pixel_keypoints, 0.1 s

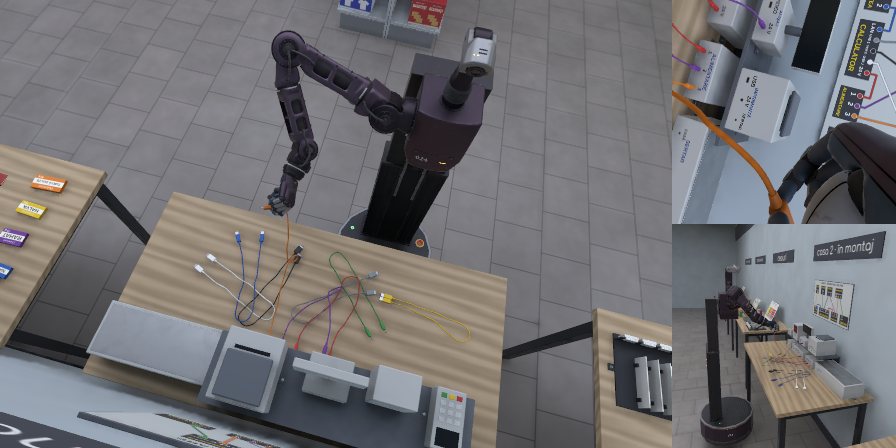R -194 -45 1171, -82 48 31, 35 85 -39, 3, tips 13 27 91, 16 46 93, 6 38 53, -9 36 47, -18 35 43. Base. Camera 2210, 6 -43 -90

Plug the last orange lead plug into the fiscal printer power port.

R476444504445483494447489497t504523483i507475475m500500500r500500500l500500500
